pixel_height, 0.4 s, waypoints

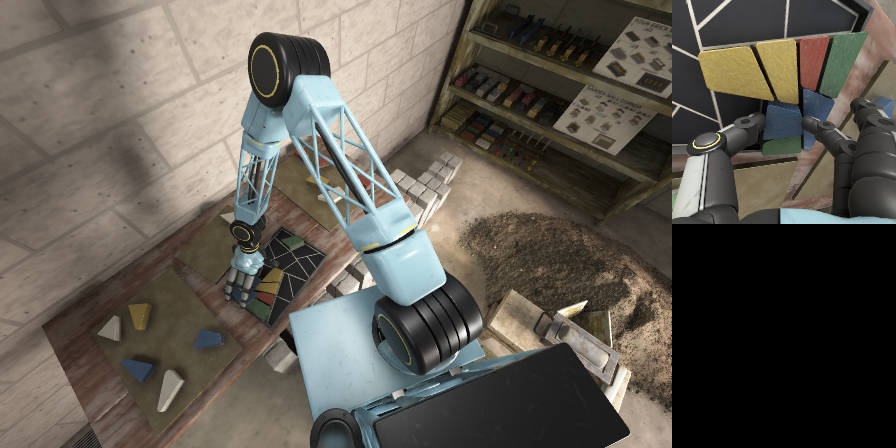R -309 973 354, -17 95 -27, -35 -32 -88, 45, tips 0 -36 176, 30 95 176, 0 33 178, -30 94 177. Base. Camera 1024, 0 85 52, 100 0 0

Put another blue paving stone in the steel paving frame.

R250279051497500502485t500516496i500500500m500477493r500500500 B500500500
